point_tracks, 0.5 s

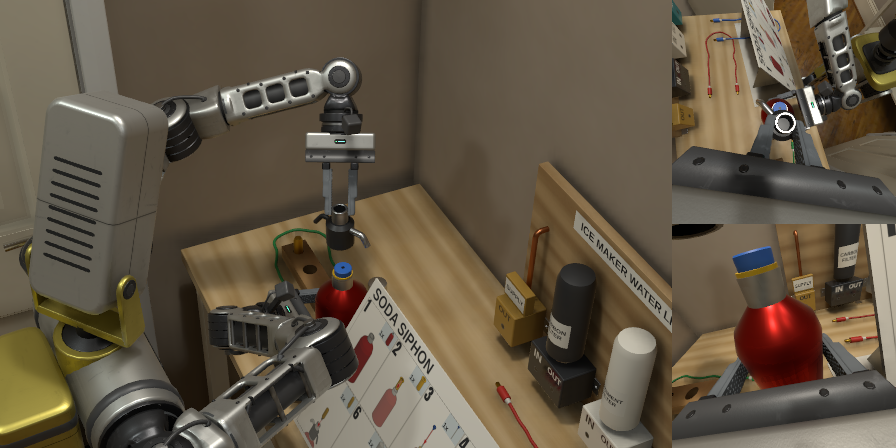R 12 151 1890, 89 -7 45, 40 58 -71, 92. L 6 -26 1806, -1 100 7, -100 -1 3, 26. Base. Camera 1450, -1 -77 -64
0: (276.9, 320.6, 1.836)
1: (328.7, 292.1, 1.929)
2: (355.7, 334.3, 1.851)
10: (339.9, 132.2, 1.798)
11: (324.7, 206.7, 1.806)
12: (353.2, 207.1, 1.805)
base: (0.000, 0.000, 0.000)

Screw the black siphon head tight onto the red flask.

0: (277.0, 320.4, 1.836)
1: (329.9, 293.9, 1.926)
2: (354.4, 332.2, 1.854)
10: (342.2, 150.4, 1.774)
11: (329.8, 225.8, 1.782)
12: (352.4, 226.2, 1.781)
